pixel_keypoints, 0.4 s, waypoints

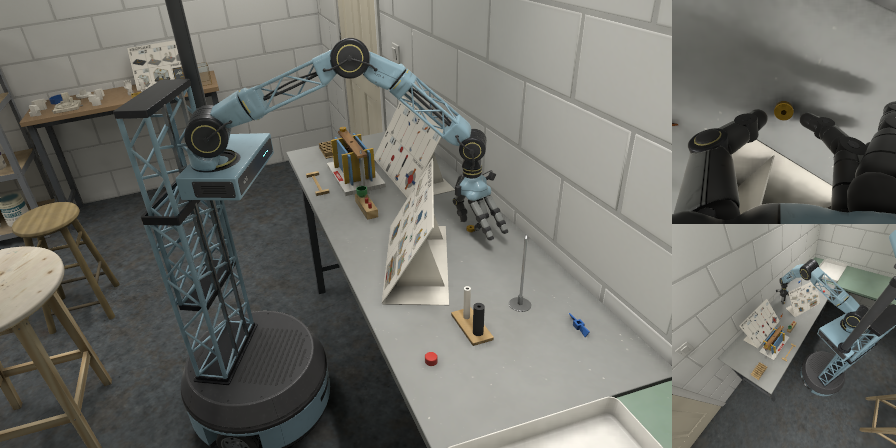R 456 -11 1827, 11 84 53, 49 42 -77, 44, tips 0 -35 176, 30 125 157, 0 32 178, -30 125 157. Base. Camera 1034, -11 -85 -52

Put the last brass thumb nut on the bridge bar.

R634454506627496504638505508t500501500i500500500m500498500r500499501 B500500500
